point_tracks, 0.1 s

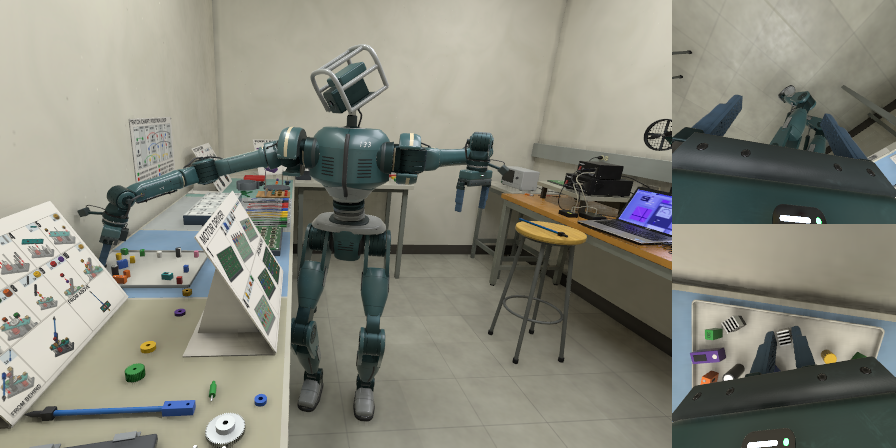R -726 112 1139, -35 93 12, -45 -28 85, 23. L 446 -58 1212, -5 96 29, -84 11 -53, 110. Base. Camera 500, 5 -96 -29
0: (112.5, 223.2, 1.125)
1: (101.1, 261.5, 1.121)
2: (102.4, 256.5, 1.158)
10: (475.6, 169.2, 1.177)
11: (456.5, 207.2, 1.178)
12: (482.0, 203.7, 1.246)
base: (0.000, 0.000, 0.000)

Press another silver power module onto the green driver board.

0: (112.5, 223.1, 1.125)
1: (101.1, 261.4, 1.121)
2: (102.3, 256.4, 1.158)
